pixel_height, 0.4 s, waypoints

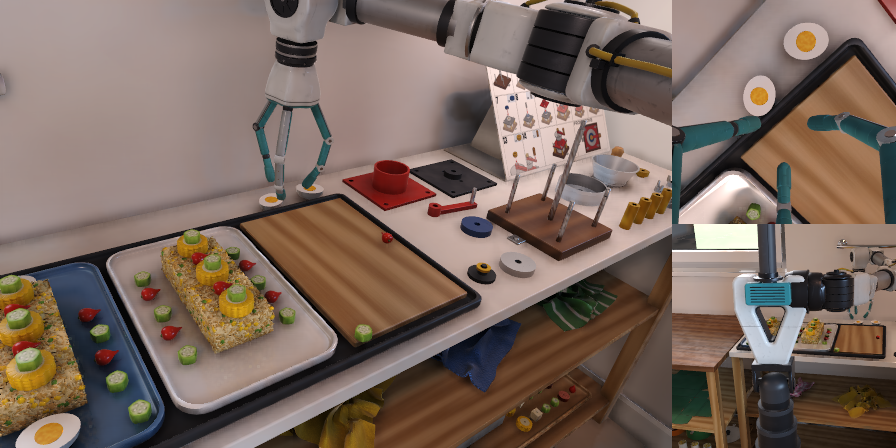R -49 384 765, -3 100 4, 79 5 -61, 55, tips 0 -34 199, 29 17 200, -29 17 199. Camera 458, 4 51 86, 100 -9 0

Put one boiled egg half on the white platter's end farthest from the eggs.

R310177038504503502501t500500500i500500500m500500500
